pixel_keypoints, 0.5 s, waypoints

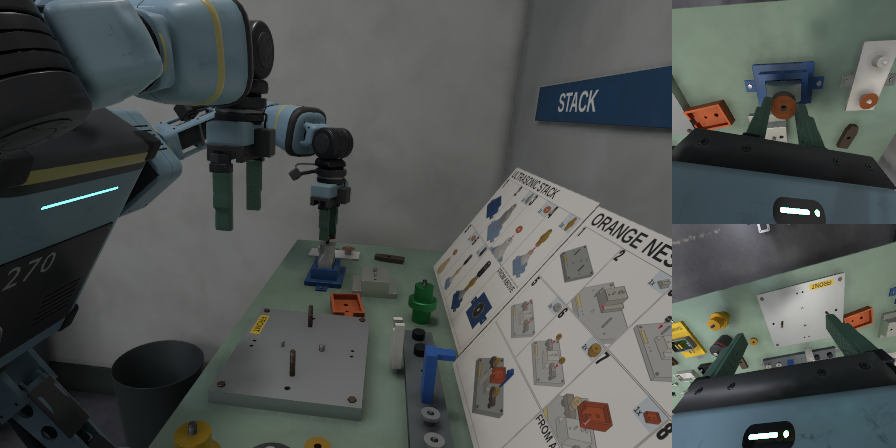R -132 -19 606, -5 97 25, 12 -24 96, 110. L -19 22 1025, -6 97 24, 39 -20 90, 34. Base. Camera 393, 5 -97 -25

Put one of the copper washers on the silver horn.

R404346500 L494444502492517488489520518
